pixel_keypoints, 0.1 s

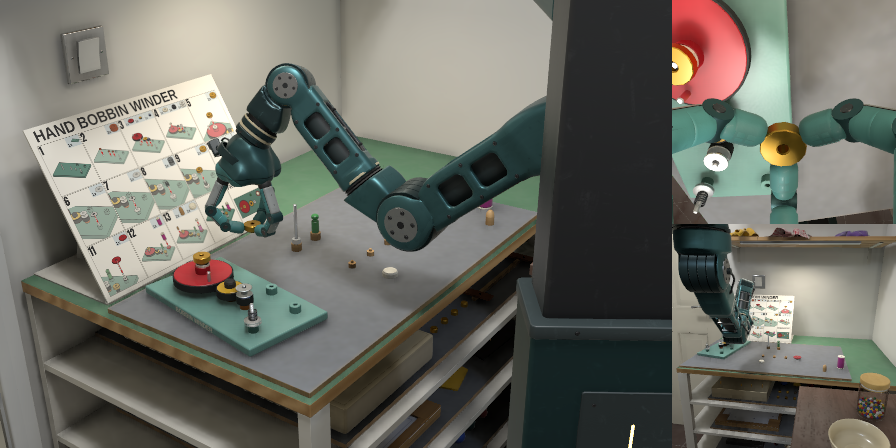R -131 13 1360, 2 92 40, 98 -9 15, 23, tips 0 -20 135, 17 10 135, -17 10 135. Base. Camera 664, -2 -91 -40

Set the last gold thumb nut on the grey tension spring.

R407424466402535466420531467t500502499i494497496m505497497 B500500500
